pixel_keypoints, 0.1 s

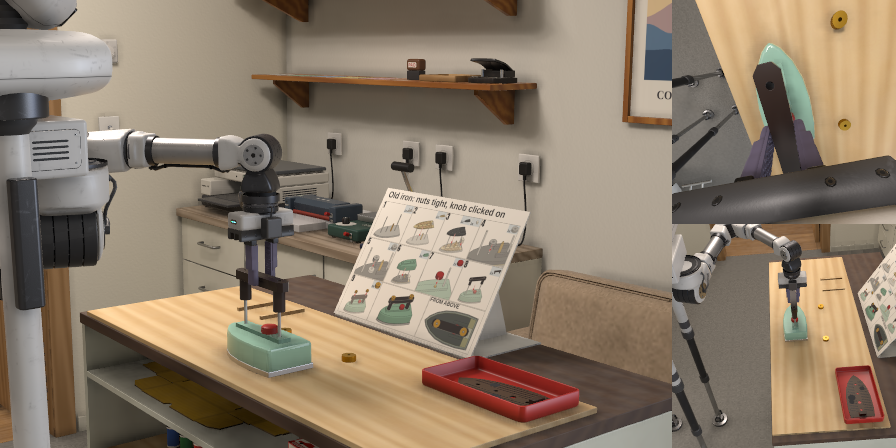R -133 96 1870, 0 99 17, 80 -10 59, 25. Base. Camera 580, 0 -99 -17

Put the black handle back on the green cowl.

R424486501417586502434582499 B500500500
